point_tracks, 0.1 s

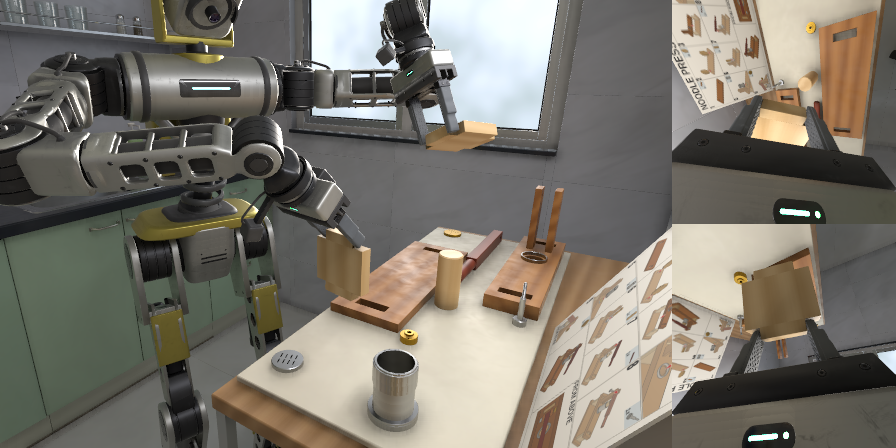R 7 15 675, 50 52 69, -71 -22 67, 59. L 174 -158 740, 27 96 -2, -47 14 87, 59. Camera 421, 1 -95 -31
0: (296.7, 188.2, 0.592)
1: (358.1, 238.7, 0.648)
2: (322.0, 226.7, 0.702)
10: (417.4, 64.0, 0.741)
11: (421.5, 138.1, 0.774)
12: (452.6, 122.8, 0.705)

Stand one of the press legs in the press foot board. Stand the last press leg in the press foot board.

0: (296.6, 188.1, 0.592)
1: (355.6, 237.8, 0.651)
2: (324.0, 227.3, 0.698)
10: (416.7, 63.9, 0.741)
11: (422.9, 137.2, 0.769)
12: (451.2, 123.4, 0.710)
